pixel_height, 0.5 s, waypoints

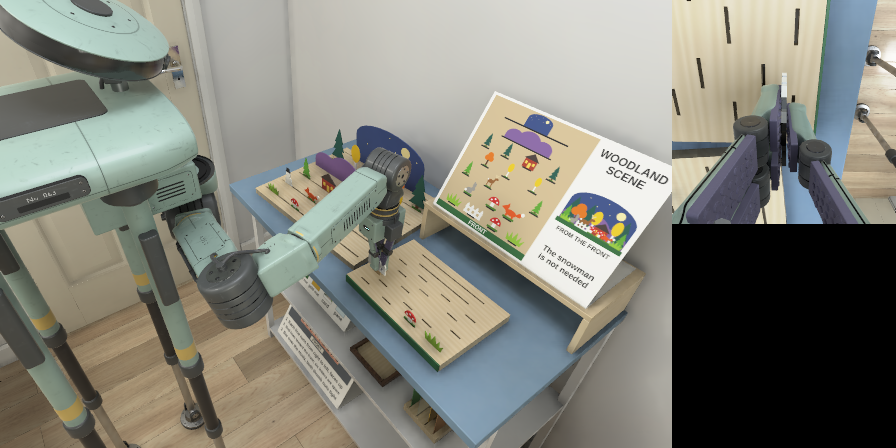R 99 722 746, -1 100 1, -80 0 -60, 2. Base. Camera 824, 1 63 77, 100 -1 0

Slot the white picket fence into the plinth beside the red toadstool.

R387286068499503499498 B500500500
